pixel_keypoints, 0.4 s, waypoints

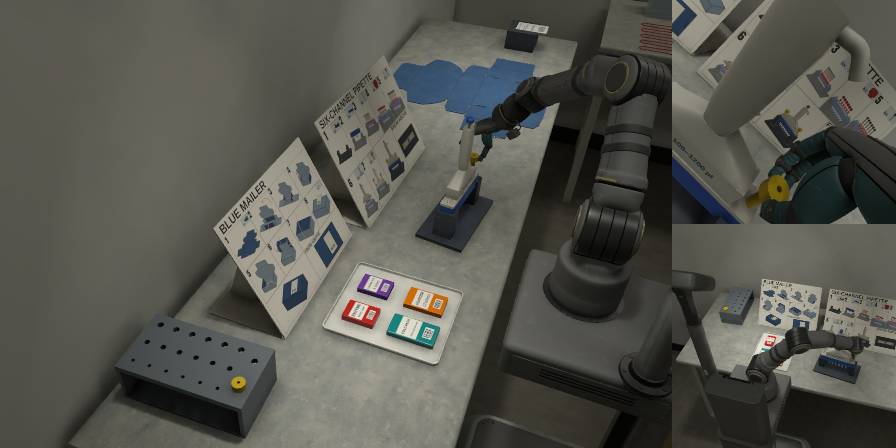R 342 -168 1549, 0 78 63, -87 -32 39, 16, tips 11 25 104, 21 53 105, 5 53 105. Base. Camera 991, 2 -78 -63

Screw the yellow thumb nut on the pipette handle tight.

R643333499639400499633394499t502510497i499495498m500496498 B500500500
